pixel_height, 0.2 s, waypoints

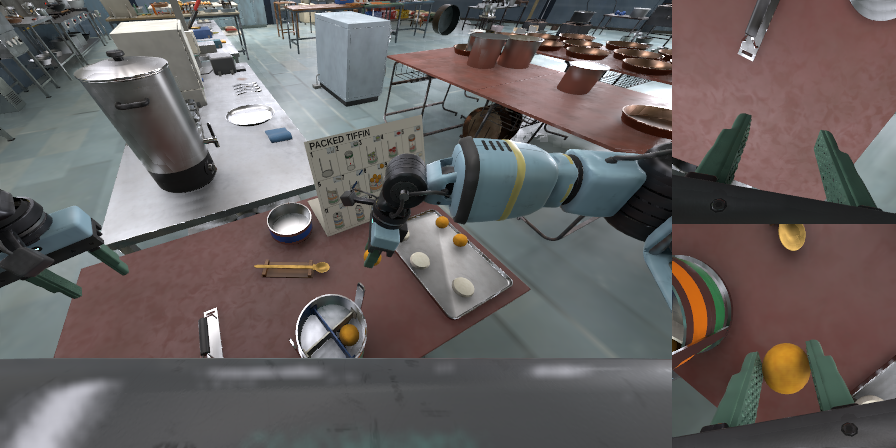R 78 437 290, -17 98 -4, 15 7 99, 38. L -399 341 179, 0 100 0, -77 0 -63, 56. Base. Head 0 49. Camera 588, 0 75 66, 100 0 0

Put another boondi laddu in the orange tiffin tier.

R348266160500496500498 L096277246 B500500500 E500500
